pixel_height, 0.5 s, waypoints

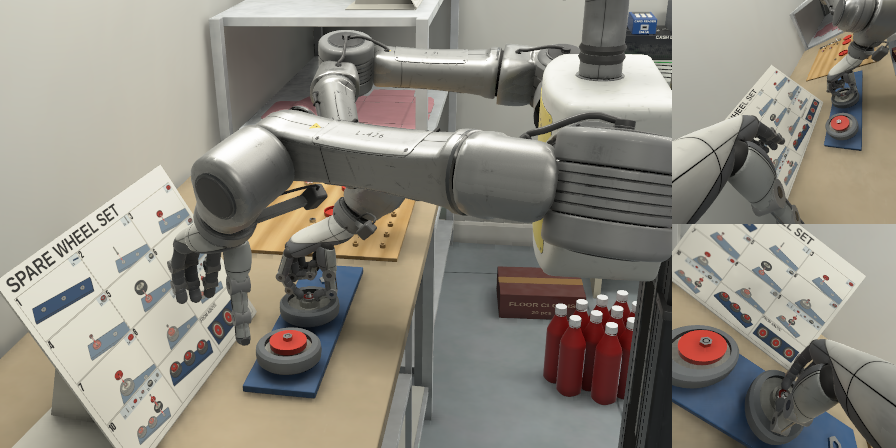R -68 650 1167, -6 100 -2, -98 -5 21, 5, tips 17 35 123, 19 67 124, 7 47 72, -11 45 64. L -149 477 831, 0 100 0, 55 0 -83, 104, tips 9 10 133, 25 -112 135, 6 -113 135, -11 -113 131. Base. Camera 708, -1 41 91, 100 4 0

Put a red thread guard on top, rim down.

R308287072500500500513t499490500i499510500m500500506r500499505 L223309231500500500500 B500500500
